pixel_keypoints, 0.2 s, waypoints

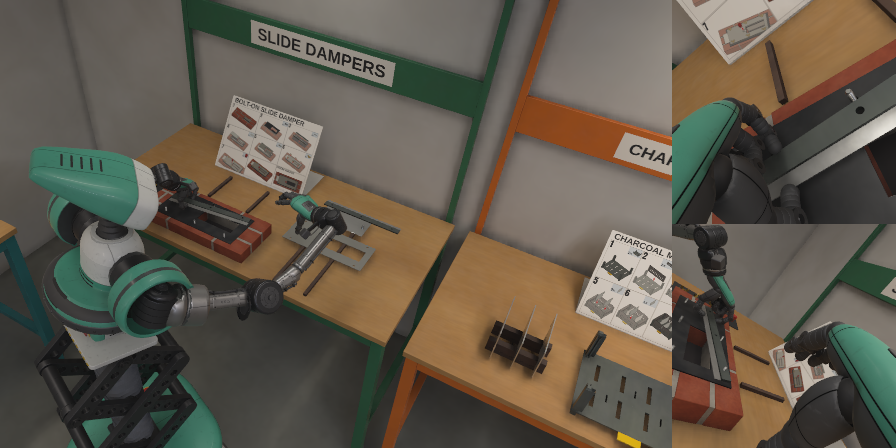R -157 -25 1844, -47 32 82, -53 -85 3, 96, tips 15 -12 123, 21 106 124, 4 106 125, -13 107 122, -28 104 102. L -545 -75 2073, -8 75 65, -35 59 -73, 19, tips 17 -23 107, 17 -69 108, 7 -45 63, -10 -43 56, -22 -42 51. Base. Camera 1397, 8 -75 -66

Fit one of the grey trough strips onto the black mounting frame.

R467468500461509500443465500t500500500i500500500r500500500l500500500 L350427496352468499355462494t500492497i502509497m500501501r500500500l501500501 B500500500
